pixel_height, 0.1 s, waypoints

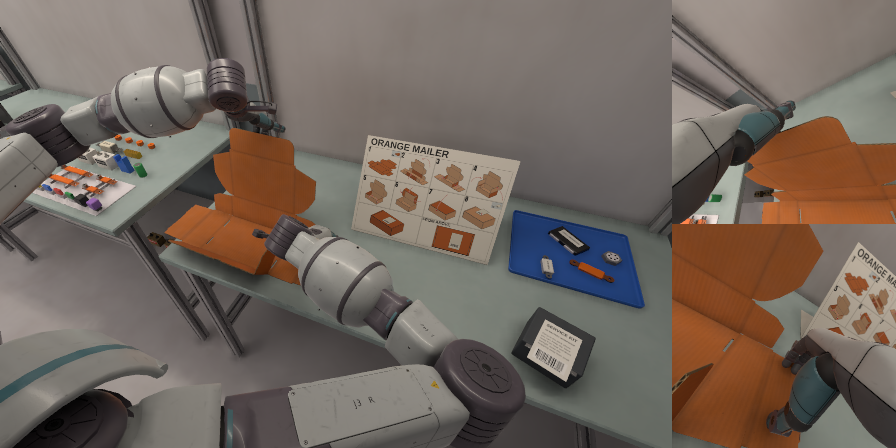R -82 750 601, 0 100 0, 52 0 86, 80, tips 21 7 153, 30 109 154, 6 106 154. L -248 508 817, -14 99 -4, -7 -5 -100, 0, tips 83 -118 98, 33 -101 130, 7 -105 138. Base. Camera 772, -2 71 71, 100 3 0

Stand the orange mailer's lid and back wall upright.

R316265000498498501507t503497501i499497500m501510503 L229174263490516490500t500500500i500500500m500500500 B500500500
